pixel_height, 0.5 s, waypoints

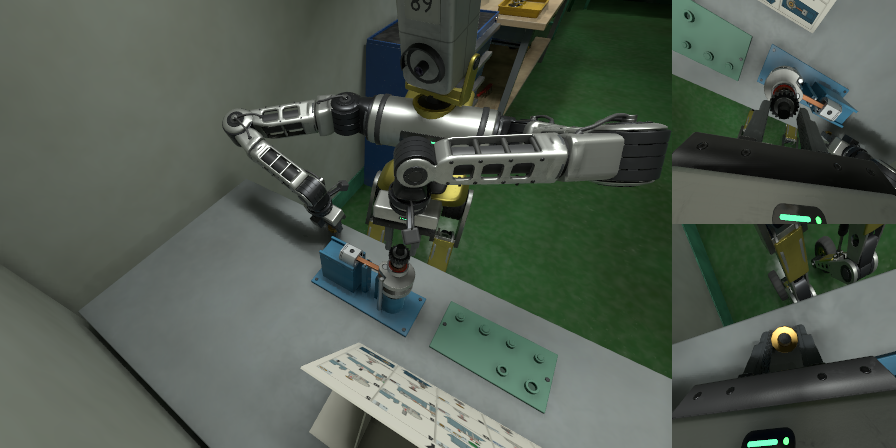R -47 735 648, 22 94 26, 77 0 -64, 34. L 103 510 387, 0 100 0, -94 0 34, 39. Base. Camera 764, -4 75 66, 100 5 0

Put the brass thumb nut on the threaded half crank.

R339218111500499500490 L425242275500500500500 B500500500
